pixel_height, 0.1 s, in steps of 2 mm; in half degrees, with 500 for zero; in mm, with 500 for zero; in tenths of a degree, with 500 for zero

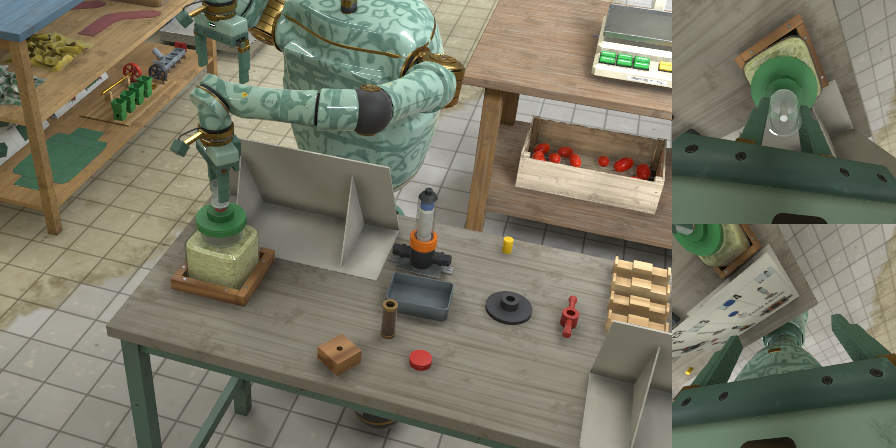R -215 836 1692, 0 100 0, -78 0 62, 110. L -206 992 1463, 0 100 0, -48 0 88, 35. Base. Camera 2009, 2 59 81, 100 -3 0

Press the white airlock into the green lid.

R222068586 L219194503500500500489 B500500500
